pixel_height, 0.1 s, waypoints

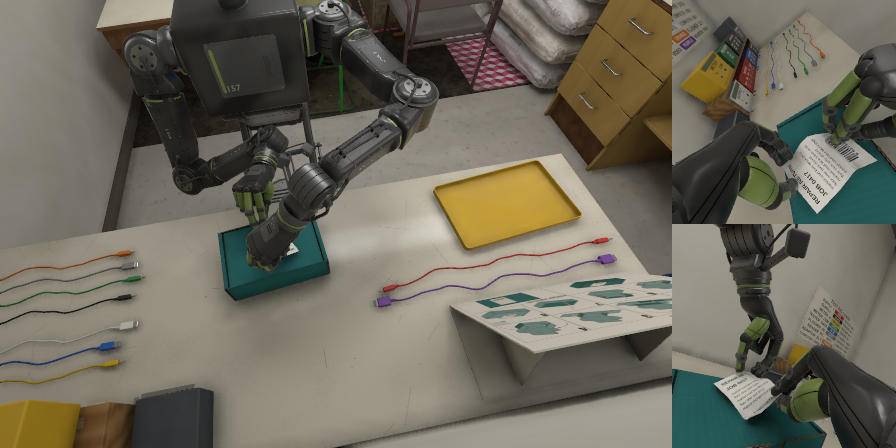R -203 639 398, -1 62 -78, -25 -76 -60, 0, tips 13 41 124, 23 47 125, 7 51 126, -10 43 56, -21 41 51. L -165 639 316, -1 100 0, 91 1 42, 24, tips 15 -27 124, 24 -66 125, 6 -66 125, -10 -40 66, -21 -39 59. Base. Camera 755, -4 85 52, 100 5 0

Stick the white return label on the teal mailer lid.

R260223117500492504520t501486500i500518501m500515499r500498504l500499502 L274253122500501500499t500500501i500500500m500498501r500500499l500500500 B501500500
